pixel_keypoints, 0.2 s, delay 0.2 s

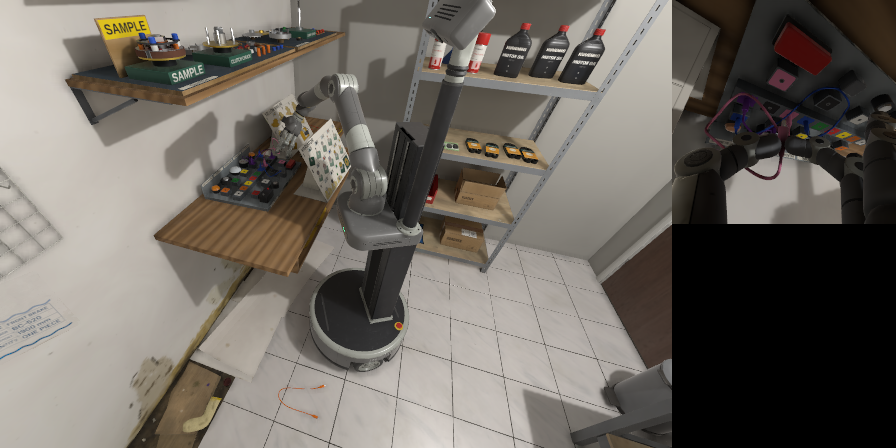R -312 -441 1498, -59 71 39, 28 63 -72, 3, tips 0 -16 159, 30 105 172, 0 11 162, -30 94 177. Base. Camera 1689, 5 -75 -67

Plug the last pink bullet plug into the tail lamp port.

R456371535446397530446398537t500521486i500503498m500469476r500500500 B500500500
